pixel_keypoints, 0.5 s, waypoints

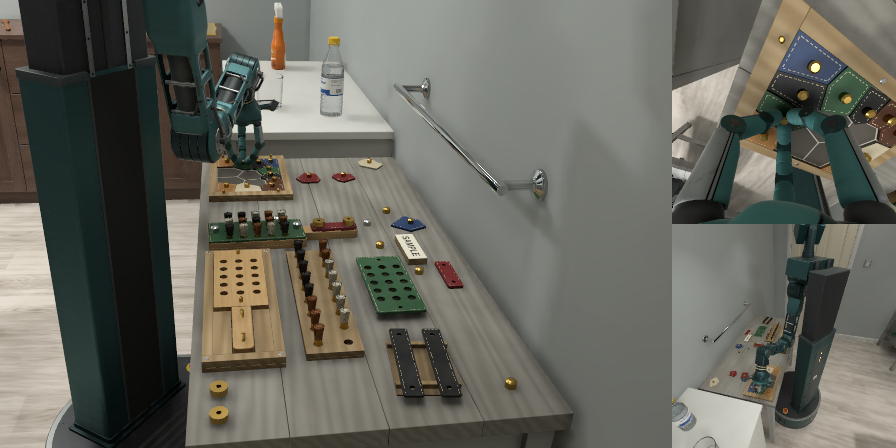R -228 -161 1581, -4 90 43, 17 43 -89, 8, tips 0 -12 152, 11 6 152, -11 6 152. Base. Camera 576, 5 -90 -43

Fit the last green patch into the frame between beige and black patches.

R406325499406393502407401496t500493500i507504500m494504500 B500500500
